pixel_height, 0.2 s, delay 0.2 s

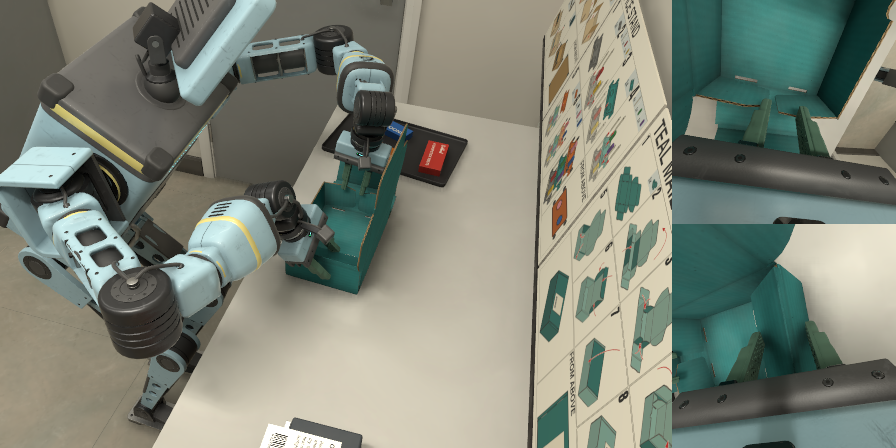R 21 835 792, 52 84 14, -30 33 -90, 51. L 76 816 1006, -13 99 4, -95 -13 30, 31. Base. Camera 893, 3 68 73, 100 -4 0

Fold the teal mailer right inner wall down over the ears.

R328261055494501500499 L353187072500500500501 B500500500
